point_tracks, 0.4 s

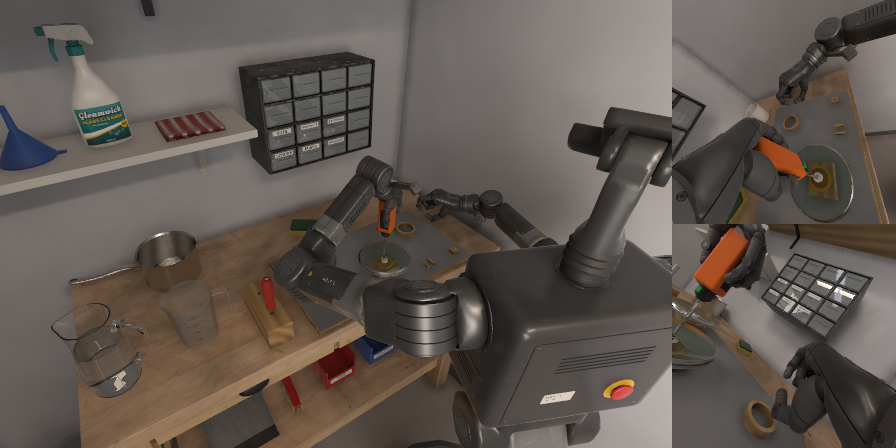R 292 -36 1277, -62 47 63, -69 -70 -16, 8, tips 18 30 106, 18 63 108, 6 43 74, -10 40 66, -21 39 60. L 160 -16 1093, 1 81 58, -48 52 -71, 35, tips 14 -22 124, 20 -72 125, 4 -72 125, -13 -72 121, -28 -87 110. Base. Camera 836, -1 -81 -58
0: (448.9, 194.3, 1.201)
1: (423.1, 215.3, 1.279)
2: (417.7, 209.5, 1.275)
3: (0.018, 0.030, 0.106)
4: (0.018, 0.063, 0.108)
5: (0.006, 0.043, 0.074)
6: (-0.010, 0.040, 0.066)
7: (-0.021, 0.039, 0.060)
10: (392.7, 181.7, 1.023)
11: (385.9, 222.5, 1.073)
12: (393.1, 212.9, 1.112)
13: (0.014, -0.022, 0.124)
14: (0.020, -0.072, 0.125)
15: (0.004, -0.072, 0.125)
16: (-0.013, -0.072, 0.121)
17: (-0.028, -0.087, 0.110)
base: (0.000, 0.000, 0.000)

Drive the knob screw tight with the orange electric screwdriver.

7: (-0.021, 0.039, 0.059)
10: (392.6, 183.4, 1.025)
11: (386.8, 222.7, 1.081)
12: (392.1, 215.7, 1.109)
13: (0.017, -0.065, 0.106)
14: (0.020, -0.045, 0.116)
15: (0.004, -0.059, 0.121)
16: (-0.012, -0.066, 0.120)
17: (-0.028, -0.088, 0.110)
